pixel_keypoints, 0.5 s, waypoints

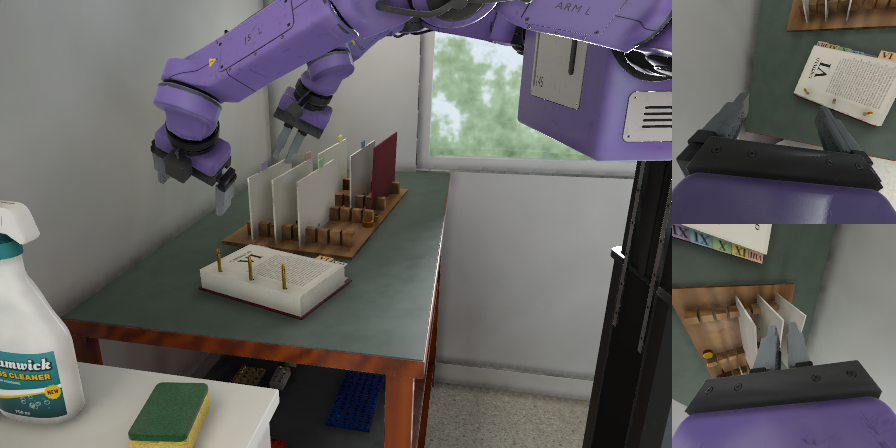R -102 -140 1065, -43 70 57, -89 -43 -15, 15. L -219 -54 840, -20 51 84, 87 48 -8, 94. Base. Camera 436, -1 -94 -34

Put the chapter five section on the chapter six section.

R400320561423393565409391580 L357372500 B500500500
